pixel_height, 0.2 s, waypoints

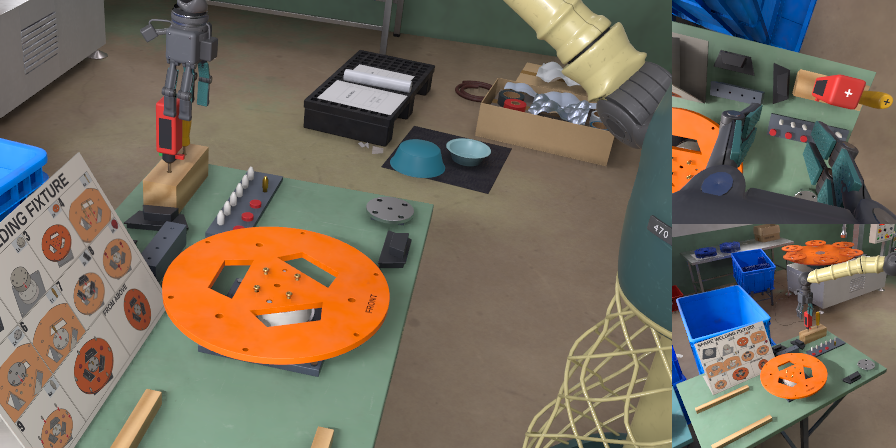R -219 650 1489, -3 100 -1, 28 2 96, 66. Base. Camera 911, 4 51 86, 100 -9 0

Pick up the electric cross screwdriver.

R174085272500496498500 B500500500
